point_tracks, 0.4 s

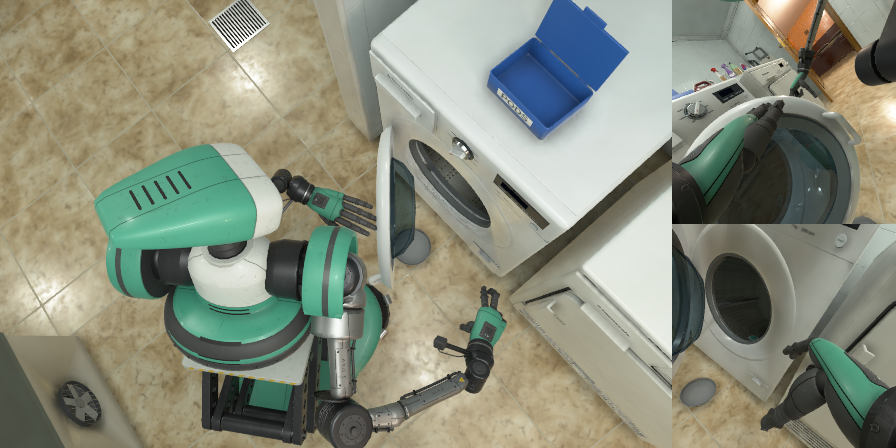R 361 221 1339, 3 -13 99, 52 -84 -13, 96, tips 15 -11 123, 23 104 125, 6 105 125, -10 41 66, -21 39 60. L 40 -2 1404, 65 36 67, -62 -26 74, 29, tips 55 -104 74, 27 -143 97, 5 -153 102, -17 -145 97, -40 -123 85. Camera 1904, -15 -22 -97
0: (485.9, 323.3, 1.220)
1: (461.7, 326.5, 1.347)
2: (486.4, 289.7, 1.331)
3: (0.015, -0.011, 0.123)
4: (0.023, 0.104, 0.125)
5: (0.006, 0.105, 0.125)
6: (-0.010, 0.041, 0.066)
7: (-0.021, 0.039, 0.060)
10: (320.3, 205.4, 1.324)
11: (344.0, 219.9, 1.422)
12: (355.6, 224.6, 1.386)
13: (0.055, -0.104, 0.074)
14: (0.027, -0.143, 0.097)
15: (0.005, -0.153, 0.102)
16: (-0.017, -0.145, 0.097)
17: (-0.040, -0.123, 0.085)

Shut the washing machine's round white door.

0: (507.2, 349.3, 1.187)
1: (476.7, 351.5, 1.310)
2: (499.7, 312.1, 1.301)
10: (358.4, 208.0, 1.301)
11: (379.6, 219.0, 1.403)
12: (393.4, 222.2, 1.368)
13: (0.056, -0.104, 0.074)
